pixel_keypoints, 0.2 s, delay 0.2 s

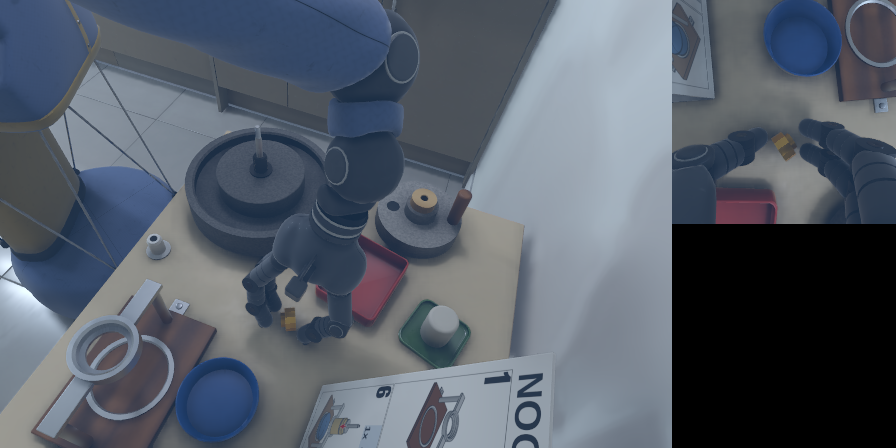R -64 128 581, -35 71 62, -85 -52 12, 35, tips 0 -30 177, 15 25 177, -15 29 178. Camera 577, 8 -60 -80

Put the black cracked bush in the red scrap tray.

R480548503471654502434618503t500499500i500504501m500500500
